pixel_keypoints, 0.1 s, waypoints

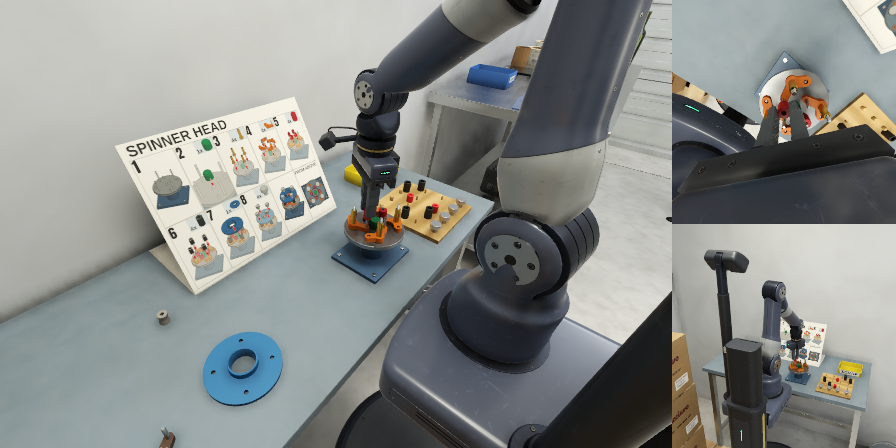R 65 -33 670, -3 80 59, -26 -58 77, 17. Base. Camera 1314, 3 -80 -60

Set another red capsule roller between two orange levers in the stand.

R537393501533480511530472492 B500500500
